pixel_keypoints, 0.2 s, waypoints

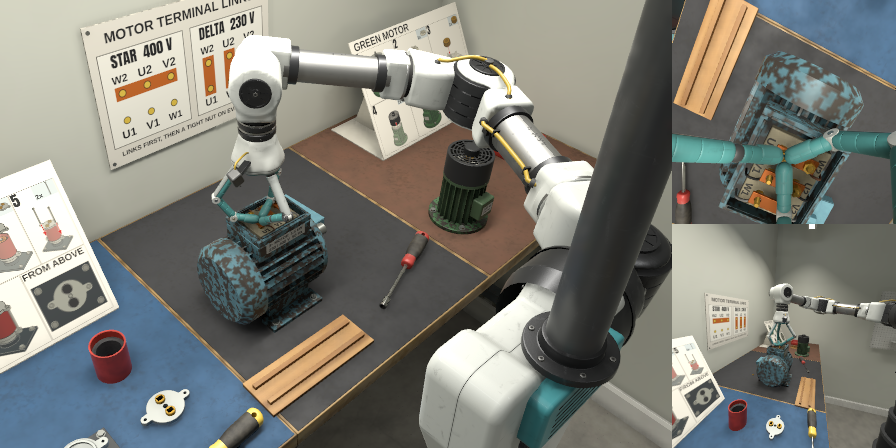R -133 12 1151, -5 76 65, -65 -52 56, 4, tips 0 -8 166, 6 4 167, -8 5 168. Base. Camera 947, 5 -76 -65

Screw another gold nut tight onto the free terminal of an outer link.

R422427500424515500424504501t500506497i492494495m508496495 B500500500
